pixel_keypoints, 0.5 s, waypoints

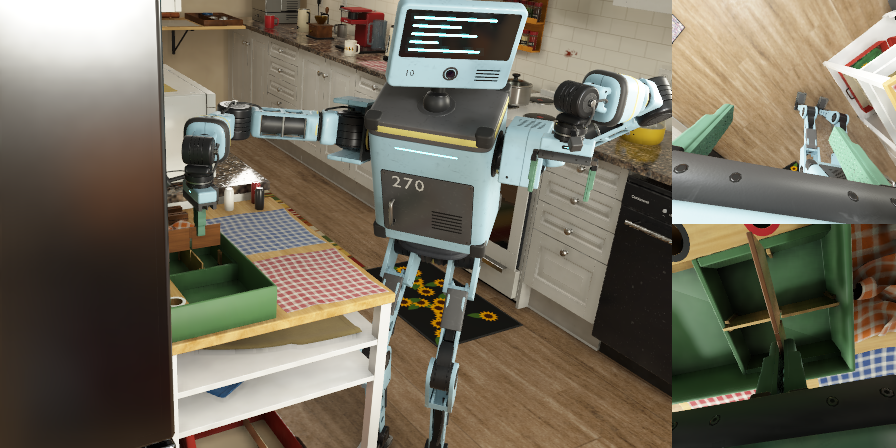R -342 15 1798, -6 92 39, -51 -36 78, 3. L 499 -75 1609, -6 92 39, -93 -20 32, 110. Base. Camera 848, 6 -92 -39

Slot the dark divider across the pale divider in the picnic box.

R363442501366511502363508499 L730372500 B500500500
